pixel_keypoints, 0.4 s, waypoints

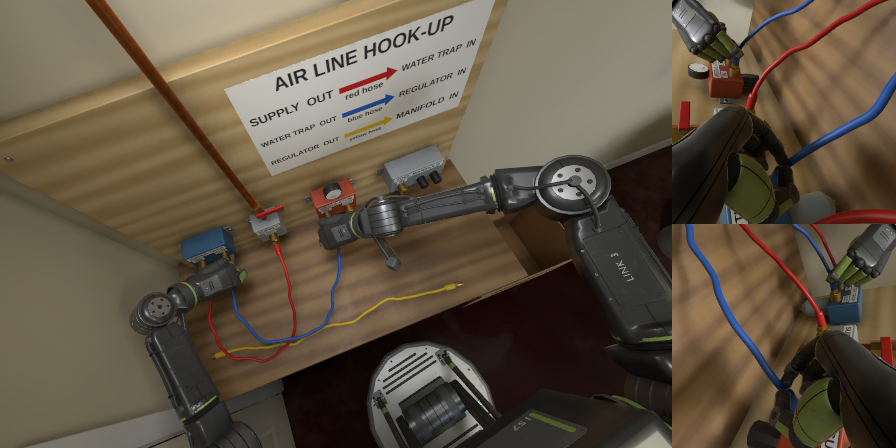R -3 23 789, -6 -12 99, -91 42 -1, 0, tips 19 37 105, 19 54 108, 7 45 63, -10 43 56, -22 42 51. L -271 127 774, -14 -12 98, -94 32 -9, 0, tips 18 -36 105, 19 -53 107, 7 -45 63, -10 -43 56, -22 -42 51. Base. Camera 854, -11 -40 -91

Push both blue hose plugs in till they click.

R502528499502512499496517499t502518489i504481488m500499501r500500500l501499501 L384600498391578498399574498t501481489i504518488m500501501r500500500l501501501 B501500499
